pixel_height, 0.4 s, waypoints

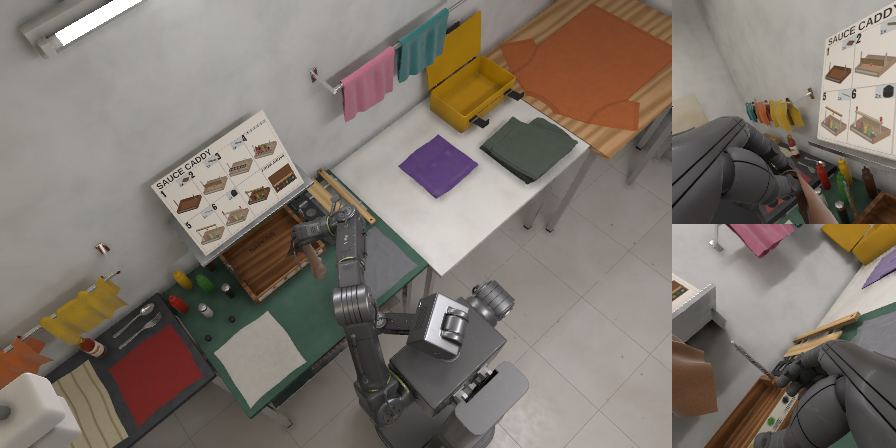R -165 1681 676, -94 2 34, 34 1 94, 44, tips 12 11 105, 18 68 105, 4 67 105, -10 68 102, -23 69 92. L -258 1329 701, -50 83 24, 85 41 35, 0, tips 15 -37 105, 19 -44 106, 4 -37 105, -10 -38 103, -24 -40 92. Base. Camera 1821, -9 87 48, 99 10 0

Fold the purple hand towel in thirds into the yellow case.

R339281142500495498499t500500499m500500500r499500501l500500500 L295234488494508499501t501481492i498511496m500504498 B500500500
